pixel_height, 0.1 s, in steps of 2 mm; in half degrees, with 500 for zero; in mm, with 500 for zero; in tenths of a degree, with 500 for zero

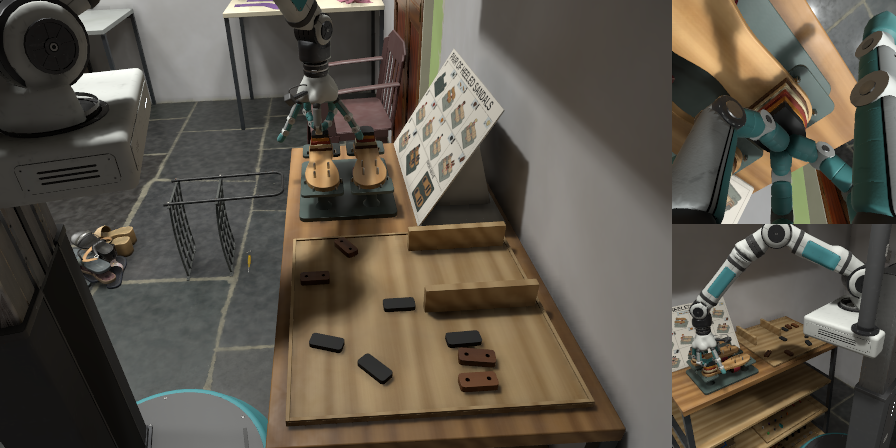R -62 527 1184, 0 100 1, 3 -1 100, 0, tips 0 -7 128, 95 -31 143, 7 6 129, -6 5 129, -99 -32 140. Base. Camera 1442, -2 56 83, 100 4 0

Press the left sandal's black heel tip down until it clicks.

R319126466499500500500t500501500i505498496m496499499r504499499l505502503 B500500500
